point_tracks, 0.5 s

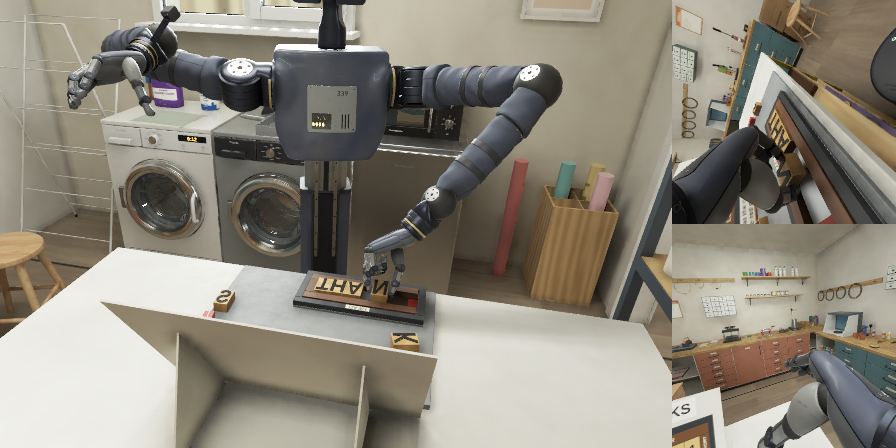R -388 -213 836, 24 90 -35, -75 -6 -66, 96, tips 15 -12 123, 21 106 124, 4 106 125, -13 107 122, -28 104 102. L 93 138 1019, -12 99 -3, 97 11 -20, 18, tips 16 -22 124, 15 -65 126, 7 -45 63, -10 -43 56, -22 -42 51. Base. Camera 627, 3 -89 -45
0: (109.7, 48.9, 0.878)
1: (147.8, 109.0, 0.874)
2: (78.2, 94.0, 0.798)
3: (0.015, -0.012, 0.123)
4: (0.021, 0.106, 0.124)
5: (0.004, 0.106, 0.125)
6: (-0.013, 0.107, 0.122)
7: (-0.028, 0.104, 0.102)
10: (384.7, 231.6, 1.023)
11: (387.0, 288.4, 1.016)
12: (369.4, 285.9, 1.023)
13: (0.016, -0.022, 0.124)
14: (0.015, -0.065, 0.126)
15: (0.007, -0.045, 0.063)
16: (-0.010, -0.043, 0.056)
17: (-0.022, -0.042, 0.051)
base: (0.000, 0.000, 0.000)

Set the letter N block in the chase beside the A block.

0: (109.7, 49.0, 0.878)
1: (147.8, 109.1, 0.874)
2: (78.2, 94.0, 0.798)
10: (384.9, 235.2, 1.039)
11: (383.4, 290.9, 1.022)
12: (372.9, 289.4, 1.026)
13: (0.016, -0.043, 0.118)
14: (0.018, -0.044, 0.119)
15: (0.007, -0.044, 0.063)
16: (-0.010, -0.043, 0.055)
